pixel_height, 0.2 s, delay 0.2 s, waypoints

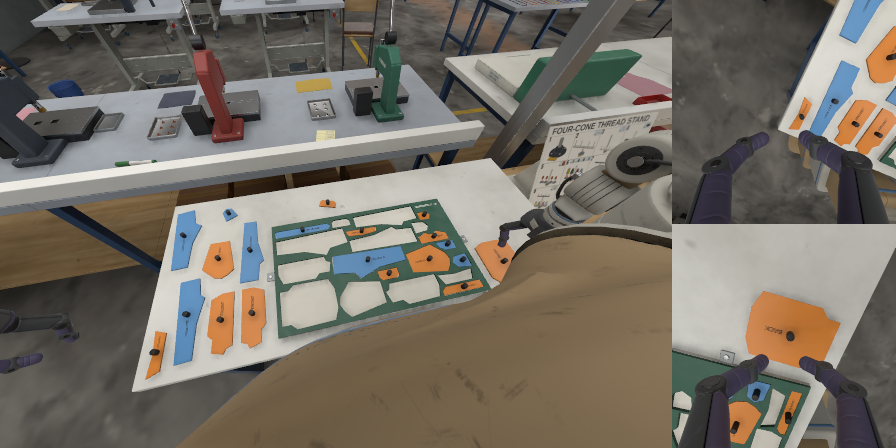R 461 529 269, -1 100 0, 44 0 -90, 34, tips 0 -26 146, 0 25 146. L -469 417 37, 0 100 0, 78 0 63, 33, tips 0 25 146, 0 -25 147. Base. Head -28 56. Camera 601, 0 83 56, 100 0 0

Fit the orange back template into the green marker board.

R512254049501500499501t500500500i500500500 L049346184500500500500t500500500i500500500 B500501499
